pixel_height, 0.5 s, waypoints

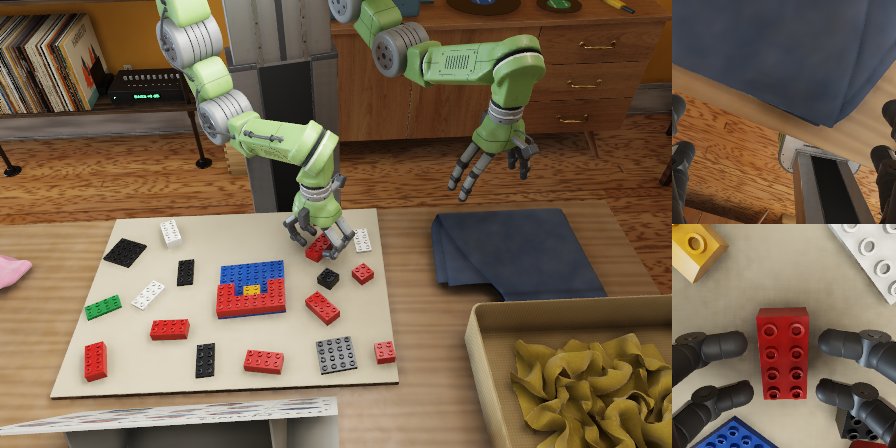R -53 797 736, 0 100 0, 83 0 -56, 41, tips 18 -29 131, 18 28 131, -18 29 131, -18 -29 130. L 290 681 803, 0 100 0, -90 0 -43, 126, tips 18 74 147, 18 -74 147, -18 -74 147, -18 74 147. Base. Camera 824, -2 71 71, 100 2 0

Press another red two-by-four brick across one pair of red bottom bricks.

R319245025500500500489t500506500i500495500m500495500r500505500 L488178143 B500500500
